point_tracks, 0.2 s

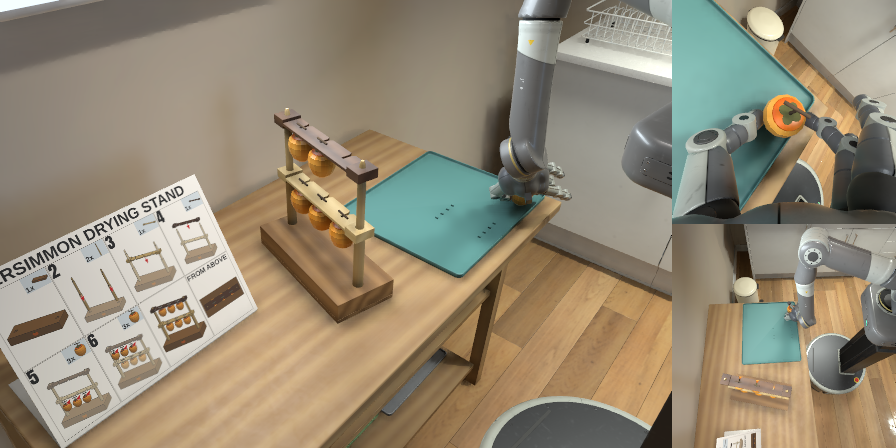R 476 -80 1440, 30 24 93, 95 -19 -25, 50, tips 0 -38 176, 30 98 175, 0 35 178, -30 101 174. Camera 1622, 1 -81 -58
0: (522.2, 177.0, 1.329)
1: (507.5, 194.5, 1.449)
2: (535.9, 188.9, 1.431)
3: (0.000, -0.038, 0.176)
4: (0.030, 0.098, 0.175)
5: (0.000, 0.035, 0.178)
6: (-0.030, 0.101, 0.174)

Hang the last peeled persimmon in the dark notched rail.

0: (528.7, 178.6, 1.324)
1: (511.7, 194.9, 1.443)
2: (533.3, 188.8, 1.435)
3: (0.000, -0.030, 0.175)
4: (0.030, 0.094, 0.176)
5: (0.000, 0.023, 0.176)
6: (-0.030, 0.097, 0.176)
